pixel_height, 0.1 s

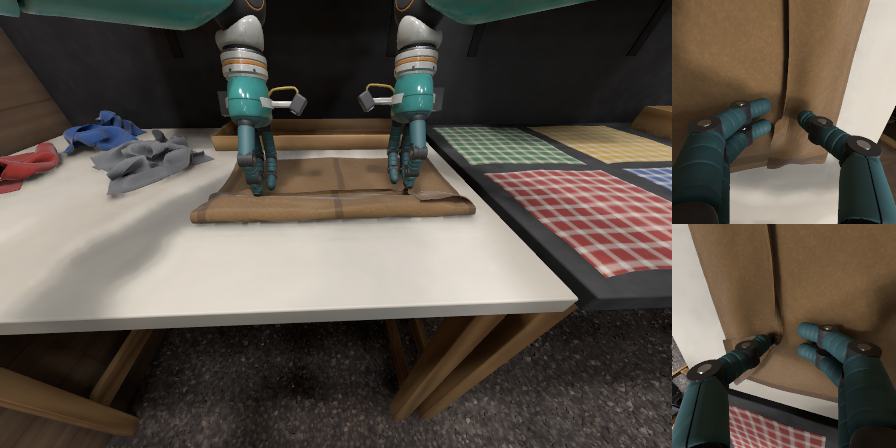R 119 186 349, 1 94 -33, -3 34 94, 26, tips 0 -22 146, 12 21 146, -12 21 147. L -125 187 327, 1 94 -33, 4 -33 -94, 26, tips 0 22 146, 12 -21 147, -12 -21 146. Base. Head -3 40. Camera 212, 0 64 77, 100 0 0

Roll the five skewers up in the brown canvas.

R404175026500500500501t500500500i500500500m500500500 L260183024500500500501t500499500i500499500m500500500 B500500500 E501499
